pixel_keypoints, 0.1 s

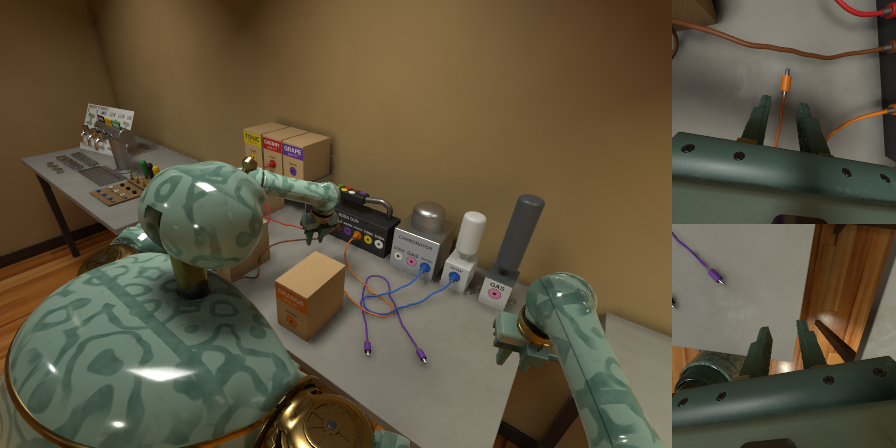R 336 260 628, 4 71 70, 96 18 -23, 30. L -73 53 1115, -21 65 73, 88 -20 43, 31. Base. Camera 732, 4 -86 -51

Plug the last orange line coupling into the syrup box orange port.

R698656500660696500688707500 L484488502484520502471526501 B500500500
